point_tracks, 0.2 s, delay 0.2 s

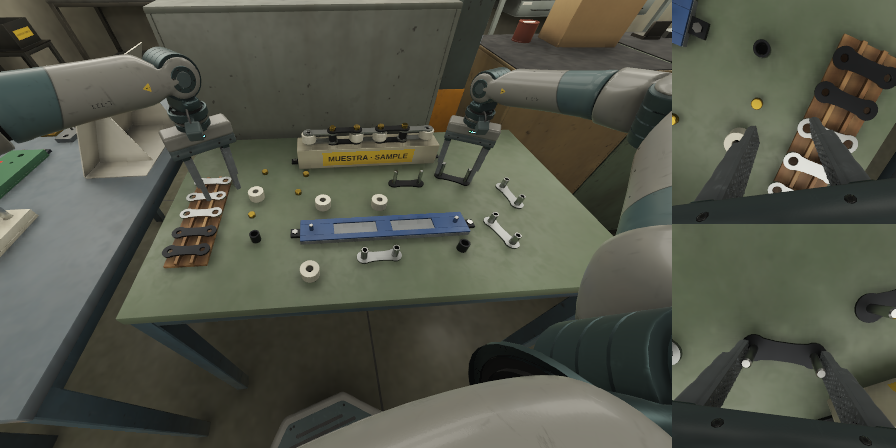R 372 -160 815, 0 66 75, -91 -32 28, 87. L -282 -87 639, 0 66 75, -81 44 -39, 63. Camera 534, 0 -66 -75
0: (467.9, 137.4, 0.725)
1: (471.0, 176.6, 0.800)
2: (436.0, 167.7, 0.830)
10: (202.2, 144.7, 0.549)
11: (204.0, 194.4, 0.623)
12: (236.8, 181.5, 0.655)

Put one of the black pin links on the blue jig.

0: (471.5, 124.2, 0.690)
1: (472.4, 165.8, 0.767)
2: (439.6, 158.4, 0.792)
10: (202.3, 144.7, 0.549)
11: (204.0, 194.4, 0.623)
12: (236.9, 181.5, 0.655)
